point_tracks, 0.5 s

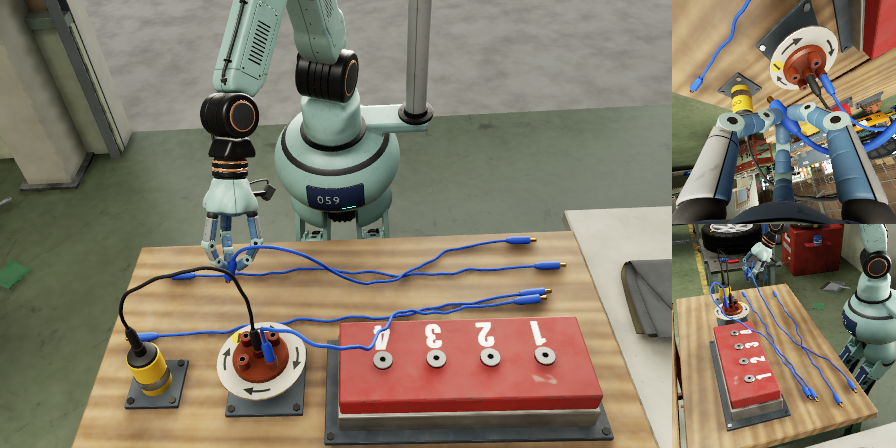R -182 67 1007, -3 98 20, 36 19 -91, 10, tips 0 -11 144, 13 5 145, -13 6 144. Base. Camera 960, -7 -72 -69
0: (229.3, 193.3, 0.984)
1: (228.2, 259.8, 1.021)
2: (231.5, 264.2, 0.994)
3: (0.000, -0.011, 0.144)
4: (0.013, 0.005, 0.145)
5: (-0.013, 0.006, 0.144)
base: (0.000, 0.000, 0.000)

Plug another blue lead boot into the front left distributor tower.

0: (251.0, 225.3, 0.968)
1: (260.4, 295.0, 0.987)
2: (259.7, 297.3, 0.967)
3: (0.000, -0.010, 0.144)
4: (-0.008, 0.003, 0.134)
5: (0.007, 0.002, 0.133)
